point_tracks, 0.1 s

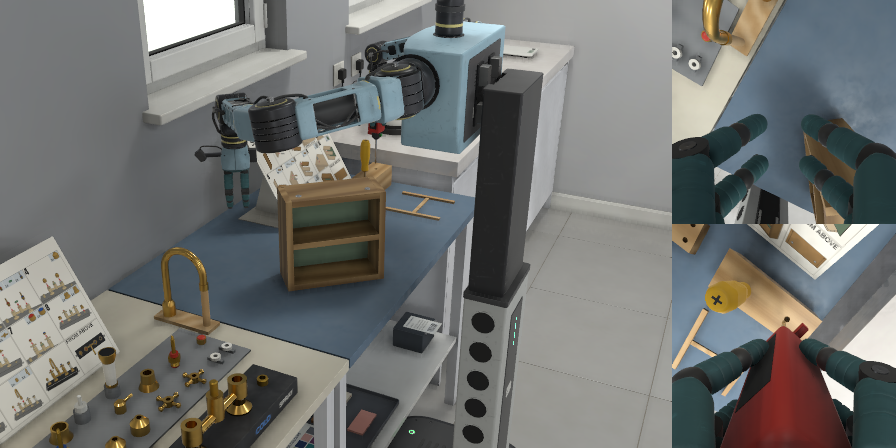R 132 -333 2576, 0 90 43, -18 -42 89, 21, tips 19 -18 130, 19 19 130, -19 17 130, -19 -16 130. L -231 -60 1882, 1 90 43, -11 -43 90, 25, tips 19 21 131, 19 -20 131, -19 -21 131, -19 21 131. Base. Camera 1869, 0 -90 -43
0: (376.8, 83.4, 2.525)
1: (377.3, 121.8, 2.558)
2: (374.5, 117.8, 2.595)
3: (0.019, -0.018, 0.130)
4: (0.019, 0.019, 0.130)
5: (-0.019, 0.017, 0.130)
6: (-0.019, -0.016, 0.130)
10: (233.9, 149.6, 1.830)
11: (237.0, 193.8, 1.902)
12: (237.0, 201.3, 1.862)
13: (0.019, 0.021, 0.131)
14: (0.019, -0.020, 0.131)
15: (-0.019, -0.021, 0.131)
16: (-0.019, 0.021, 0.131)
base: (0.000, 0.000, 0.000)

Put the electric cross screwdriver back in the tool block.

0: (377.4, 86.2, 2.532)
1: (377.1, 123.7, 2.572)
2: (375.2, 121.1, 2.596)
3: (0.017, 0.006, 0.118)
4: (0.023, -0.021, 0.105)
5: (-0.016, -0.022, 0.103)
6: (-0.016, 0.022, 0.104)
10: (233.9, 149.6, 1.830)
11: (237.0, 193.9, 1.902)
12: (237.0, 201.4, 1.862)
15: (-0.019, -0.020, 0.132)
